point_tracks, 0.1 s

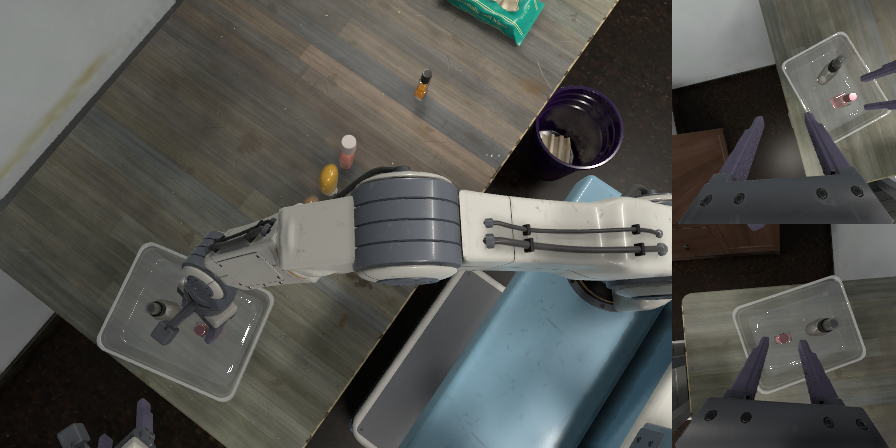R -214 157 922, -29 44 85, -69 -71 14, 43. L -303 288 843, -30 -13 95, 72 -68 13, 60. Camera 1804, 0 -19 -98
0: (206.2, 297.8, 0.820)
1: (211.9, 338.2, 0.918)
2: (185.4, 308.4, 0.927)
10: (119.6, 467.9, 0.730)
11: (145.1, 403.9, 0.848)
12: (102.2, 444.2, 0.838)

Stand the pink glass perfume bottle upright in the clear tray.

0: (201.6, 290.4, 0.767)
1: (208.5, 334.1, 0.865)
2: (180.5, 302.5, 0.874)
10: (119.6, 467.9, 0.729)
11: (145.1, 403.9, 0.848)
12: (102.2, 444.2, 0.838)
